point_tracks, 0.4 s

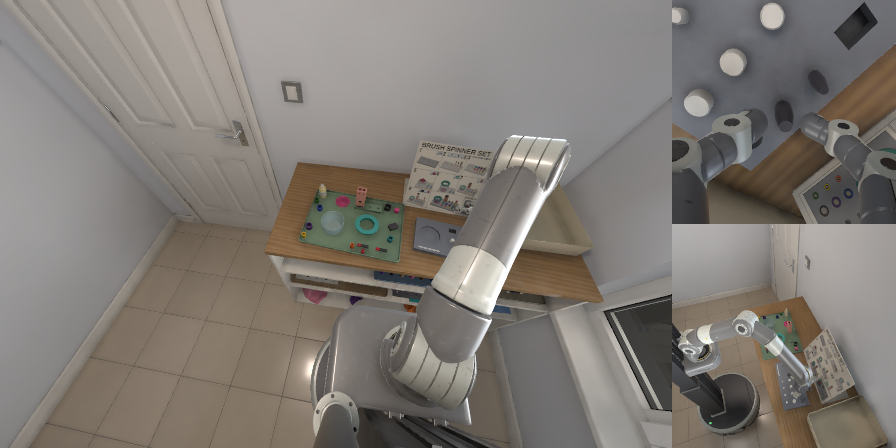R 609 25 943, -2 50 86, -42 -79 45, 26, tips 0 -26 176, 30 124 157, 0 24 178, -30 125 157. Base. Camera 1723, 0 -56 -83
0: (498.3, 213.5, 0.839)
1: (483.6, 233.3, 0.933)
2: (475.8, 224.6, 0.953)
3: (0.000, -0.026, 0.176)
4: (0.030, 0.124, 0.157)
5: (0.000, 0.024, 0.178)
6: (-0.030, 0.125, 0.157)
base: (0.000, 0.000, 0.000)

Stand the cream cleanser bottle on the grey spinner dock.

0: (495.3, 204.8, 0.814)
1: (482.1, 228.0, 0.903)
2: (470.9, 215.5, 0.932)
3: (0.000, -0.035, 0.176)
5: (0.000, 0.033, 0.178)
